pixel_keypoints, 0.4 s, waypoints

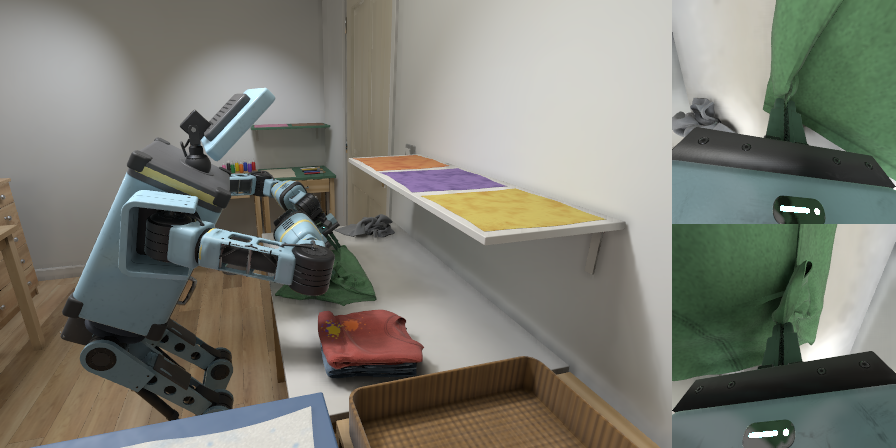R -18 153 1209, 59 74 33, 74 -66 15, 3. L 4 86 1497, 53 75 40, -81 59 -3, 3. Base. Camera 598, -1 -95 -33

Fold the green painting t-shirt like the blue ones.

R476524498496569497503559498 L483497500497535500503528500 B500500500
